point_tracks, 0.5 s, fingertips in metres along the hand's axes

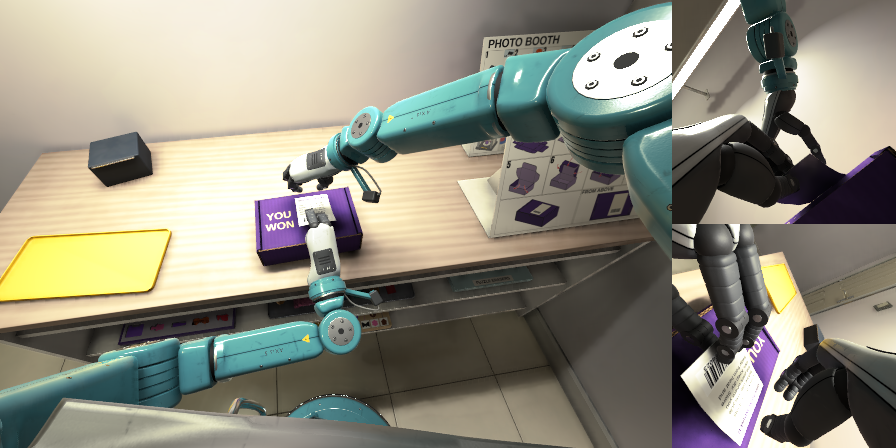R -58 -83 615, -8 21 97, -100 -1 -8, 30, tips 15 25 125, 21 69 125, 4 69 125. L -40 -5 573, -23 -47 85, 13 85 51, 0, tips 15 -42 123, 21 -52 124, 4 -54 125. Base. Head 5 54. Camera 563, 0 -58 -81
0: (308.0, 162.5, 0.498)
1: (320.0, 185.6, 0.617)
2: (297.4, 185.2, 0.613)
3 thumb: (0.015, 0.025, 0.125)
4 index: (0.021, 0.069, 0.125)
5 middle: (0.004, 0.069, 0.125)
10: (327.6, 253.2, 0.471)
11: (316.3, 224.5, 0.578)
12: (314.6, 216.2, 0.568)
13 thumb: (0.015, -0.042, 0.123)
14 index: (0.021, -0.052, 0.124)
15 middle: (0.004, -0.054, 0.125)
base: (0.000, 0.000, 0.000)
head: (0.079, 0.948)

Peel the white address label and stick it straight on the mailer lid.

0: (309.3, 170.4, 0.511)
1: (320.8, 191.4, 0.630)
2: (298.6, 191.0, 0.626)
3 thumb: (0.015, 0.024, 0.125)
4 index: (0.021, 0.070, 0.125)
5 middle: (0.004, 0.070, 0.126)
10: (328.2, 253.0, 0.471)
11: (316.3, 224.5, 0.578)
12: (314.7, 216.2, 0.568)
13 thumb: (0.017, -0.052, 0.120)
14 index: (0.020, -0.044, 0.121)
15 middle: (0.004, -0.051, 0.124)
head: (0.078, 0.949)
